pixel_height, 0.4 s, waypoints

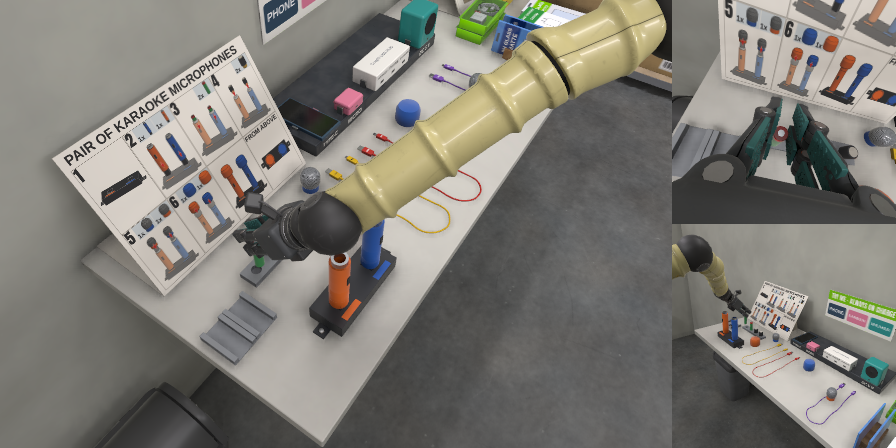R -135 697 520, -57 70 42, 60 1 80, 17. Base. Camera 815, 1 79 62, 100 -1 0

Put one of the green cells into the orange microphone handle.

R306218238499497499483 B500500500
